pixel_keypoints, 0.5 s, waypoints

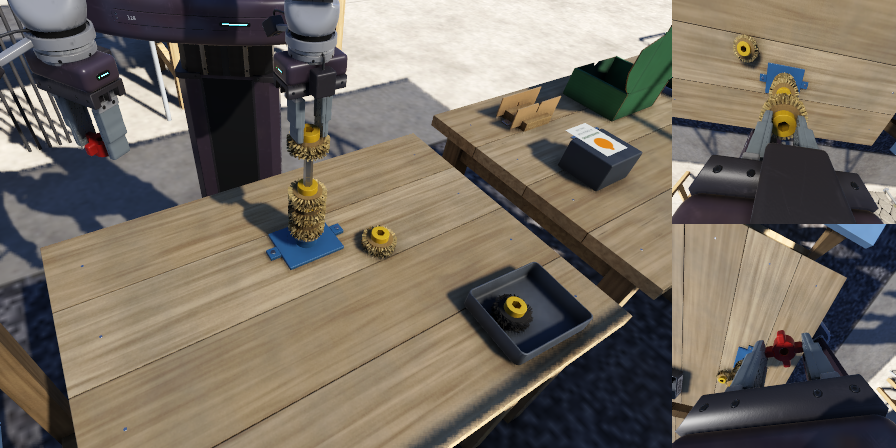R -319 -113 592, -7 70 71, -90 -35 26, 49. L -43 -149 689, -7 71 70, -86 32 -40, 33. Base. Camera 1414, 7 -70 -71

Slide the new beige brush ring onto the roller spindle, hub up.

R234246500282385502249365498 L474259515460372515484362510 B500500500
